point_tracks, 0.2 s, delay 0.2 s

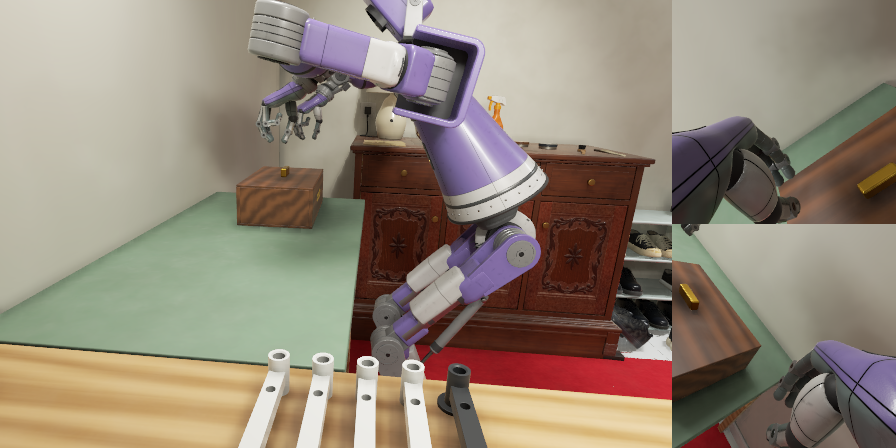R -92 -295 1484, -3 97 26, -92 7 -38, 26, tips 15 26 124, 24 67 125, 6 68 125, -10 40 66. L -146 -216 1112, -8 96 26, 99 10 -4, 20, tips 15 -29 124, 23 -64 125, 6 -64 125, -10 -41 65. Base. Camera 1072, 4 -96 -27
0: (307.9, 96.9, 1.453)
1: (313.8, 134.4, 1.493)
2: (300.7, 134.4, 1.475)
3: (0.015, 0.026, 0.124)
4: (0.024, 0.067, 0.125)
5: (0.006, 0.068, 0.125)
6: (-0.010, 0.040, 0.066)
10: (278.9, 86.0, 1.081)
11: (284.4, 136.9, 1.112)
12: (268.6, 135.5, 1.113)
13: (0.015, -0.029, 0.124)
14: (0.023, -0.064, 0.125)
15: (0.006, -0.064, 0.125)
16: (-0.010, -0.041, 0.065)
base: (0.000, 0.000, 0.000)

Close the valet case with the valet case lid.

0: (307.9, 96.6, 1.453)
1: (313.7, 134.2, 1.493)
2: (300.6, 134.1, 1.475)
3: (0.015, 0.026, 0.125)
4: (0.024, 0.067, 0.126)
5: (0.006, 0.068, 0.126)
10: (278.2, 83.8, 1.076)
11: (283.6, 135.0, 1.107)
12: (267.9, 133.5, 1.108)
15: (0.006, -0.064, 0.126)
16: (-0.010, -0.041, 0.066)
